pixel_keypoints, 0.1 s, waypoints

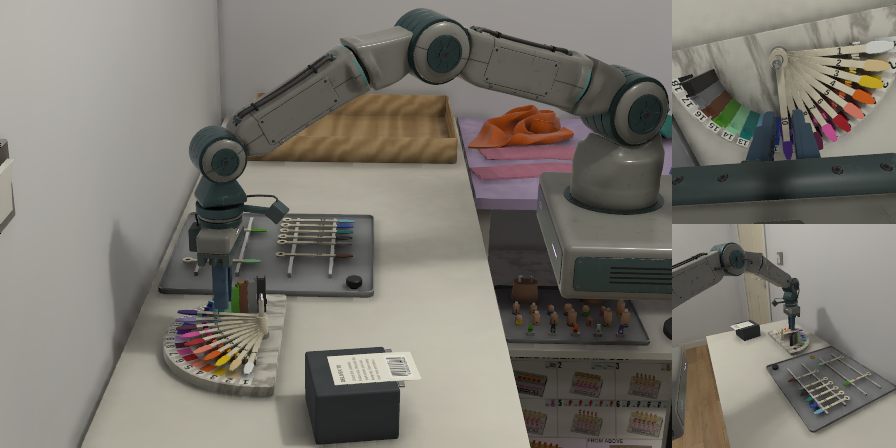R -168 109 1668, 0 93 37, -11 37 -92, 17. Base. Camera 806, 0 -93 -37

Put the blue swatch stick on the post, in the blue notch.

R384464499390568499385583499 B500500500
